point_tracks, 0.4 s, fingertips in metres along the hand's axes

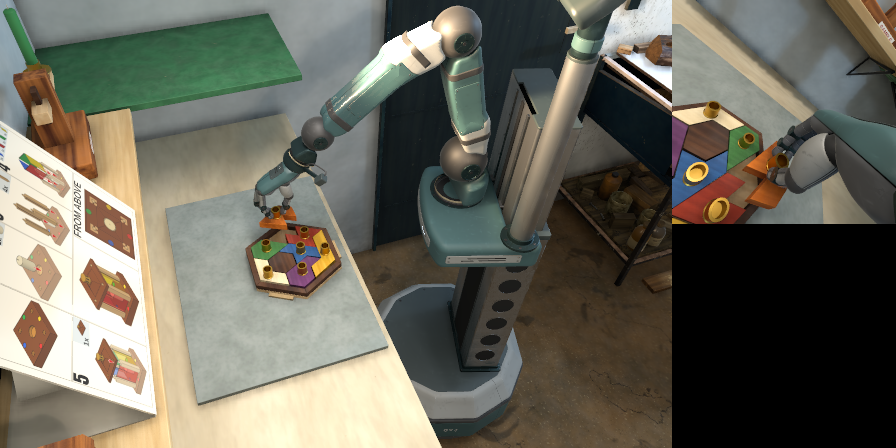R -148 -32 1334, 0 69 72, -99 13 -12, 15, tips 15 30 124, 24 60 126, 6 61 125. Base. Camera 1058, -1 -69 -72
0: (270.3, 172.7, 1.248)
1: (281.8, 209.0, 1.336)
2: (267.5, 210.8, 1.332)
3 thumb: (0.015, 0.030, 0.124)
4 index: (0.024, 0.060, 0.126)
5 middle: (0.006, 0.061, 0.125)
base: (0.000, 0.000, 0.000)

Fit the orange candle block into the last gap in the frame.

0: (271.4, 175.4, 1.250)
1: (280.1, 211.9, 1.338)
2: (271.8, 212.9, 1.335)
3 thumb: (0.016, 0.042, 0.121)
4 index: (0.023, 0.053, 0.124)
5 middle: (0.006, 0.056, 0.123)
